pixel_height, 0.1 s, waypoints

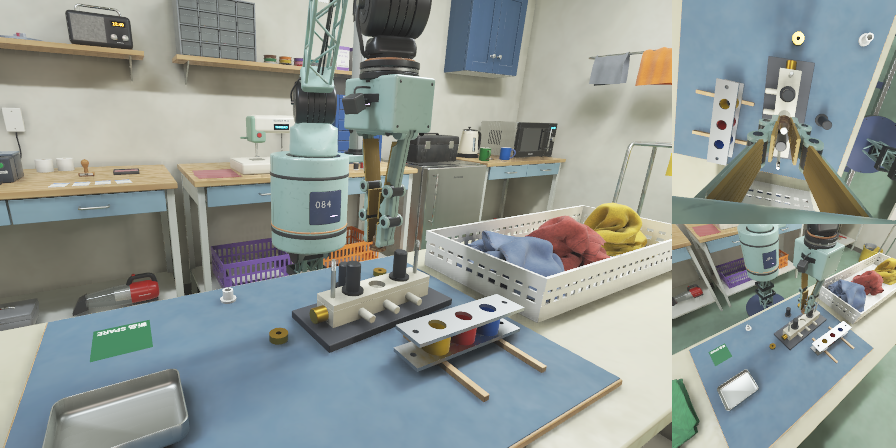R 79 185 594, 0 100 0, -56 0 83, 18. Base. Camera 354, 1 29 96, 100 -3 0

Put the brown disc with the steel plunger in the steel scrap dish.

R357227181501501500496 B500501500
